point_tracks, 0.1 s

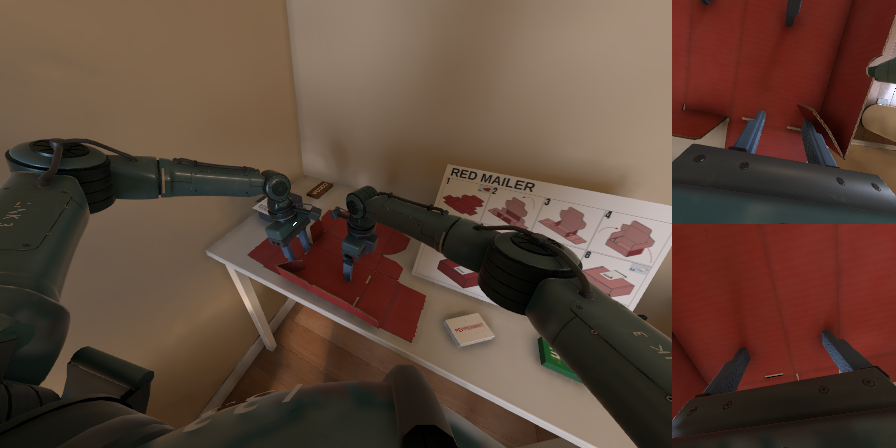R 60 110 636, 0 76 65, 50 -56 66, 101. L -100 82 618, 20 82 54, -51 56 -66, 50. Base. Camera 509, 0 -76 -65
0: (359.1, 230.3, 0.558)
1: (346.2, 277.0, 0.596)
2: (364.7, 248.1, 0.676)
10: (285.0, 216.7, 0.553)
11: (290.6, 261.4, 0.595)
12: (306.3, 244.9, 0.641)
base: (0.000, 0.000, 0.000)

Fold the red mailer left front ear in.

0: (358.3, 237.1, 0.571)
1: (345.7, 282.8, 0.607)
2: (363.7, 253.5, 0.689)
10: (285.3, 223.0, 0.546)
11: (292.2, 268.2, 0.586)
12: (307.9, 250.9, 0.633)
